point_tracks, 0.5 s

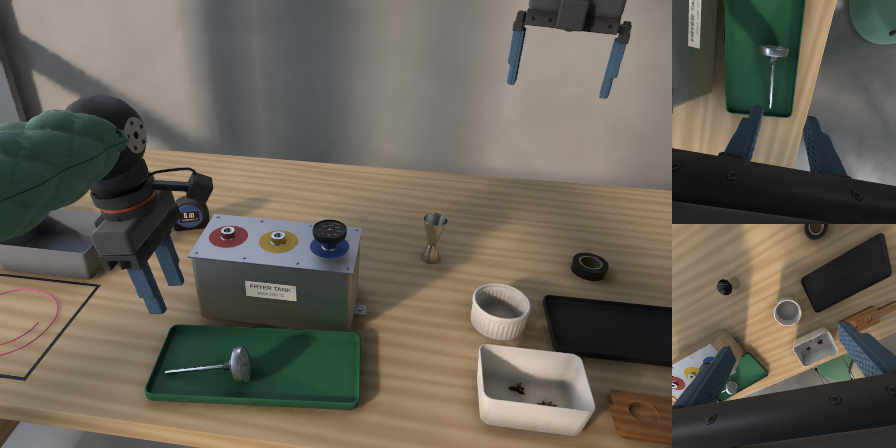R 304 -195 767, -1 84 55, 91 24 -34, 110. L -214 83 702, 16 84 52, -18 54 -82, 44. Camera 637, 1 -84 -55
0: (579.0, -13.6, 0.701)
1: (508.9, 73.3, 0.789)
2: (608.3, 87.3, 0.745)
10: (130.6, 207.1, 0.639)
11: (152.6, 305.9, 0.676)
12: (174.4, 273.3, 0.728)

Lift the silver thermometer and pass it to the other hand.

0: (579.4, -13.4, 0.701)
1: (517.9, 85.7, 0.747)
2: (595.3, 75.3, 0.786)
10: (165.1, 260.3, 0.698)
11: (190.0, 347.4, 0.735)
12: (202.1, 314.2, 0.788)
